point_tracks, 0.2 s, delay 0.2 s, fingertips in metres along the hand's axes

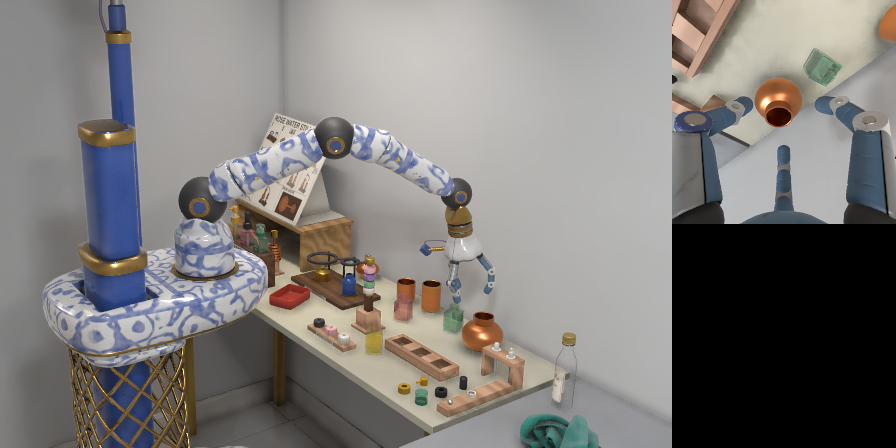R 322 162 2183, 15 93 33, 61 -35 71, 79, tips 0 -47 146, 41 24 146, -41 23 147. Base. Camera 996, 1 -95 -32
0: (461.1, 243.8, 2.144)
1: (455.8, 297.1, 2.148)
2: (476.3, 280.9, 2.218)
3 thumb: (0.000, -0.047, 0.146)
4 index: (0.041, 0.024, 0.146)
5 middle: (-0.041, 0.023, 0.147)
base: (0.000, 0.000, 0.000)

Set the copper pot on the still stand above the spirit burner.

0: (476.2, 258.6, 2.140)
1: (470.9, 311.9, 2.146)
2: (491.5, 295.0, 2.214)
3 thumb: (0.000, -0.048, 0.146)
4 index: (0.042, 0.023, 0.146)
